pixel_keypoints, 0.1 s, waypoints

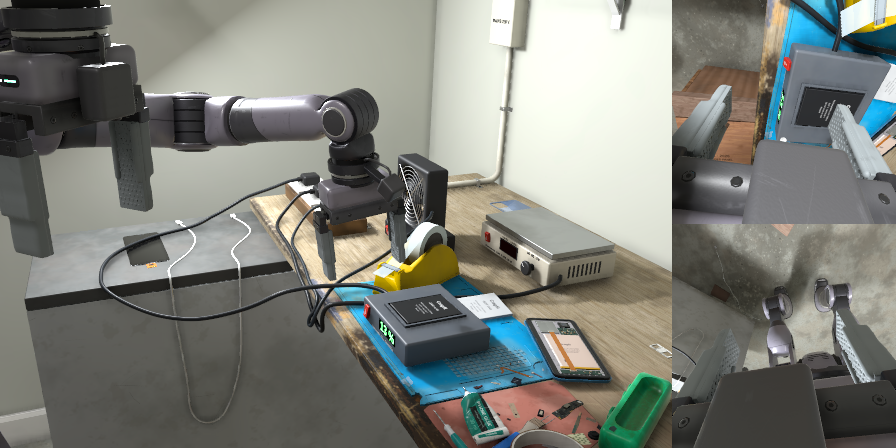R -190 -7 497, 0 93 36, -43 33 -84, 94. L 40 51 917, 11 92 38, 94 -23 27, 94. Camera 497, 0 -93 -36

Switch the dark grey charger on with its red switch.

R229244500 L510424487555532487479560486
